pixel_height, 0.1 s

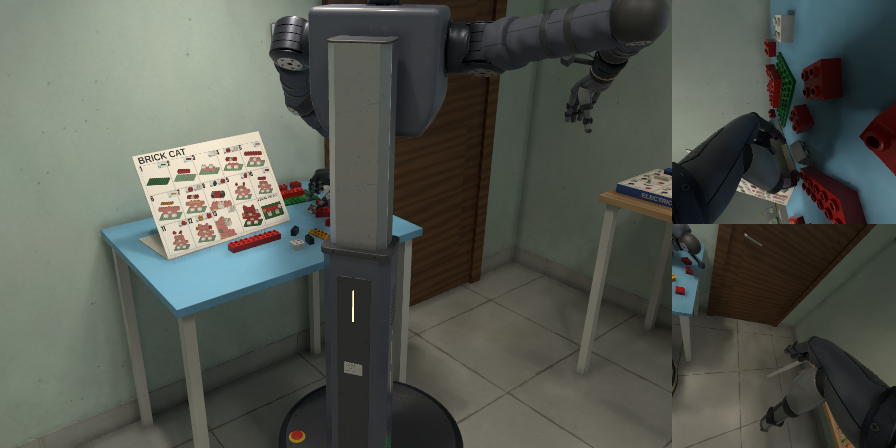R 609 349 1473, 0 100 0, -2 0 100, 96, tips 15 -12 123, 21 106 124, 4 106 125, -13 107 122, -28 104 102. L -76 684 1824, -58 62 -53, 68 0 -74, 29, tips 15 -16 125, 15 -77 126, 7 -44 74, -10 -40 66, -22 -39 60. Base. Camera 722, 0 39 92, 100 1 0

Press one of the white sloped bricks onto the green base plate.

R578122373t500500500 L314204023500498500493t500496500i500507500m500500500r500500500l500500500 B500500500
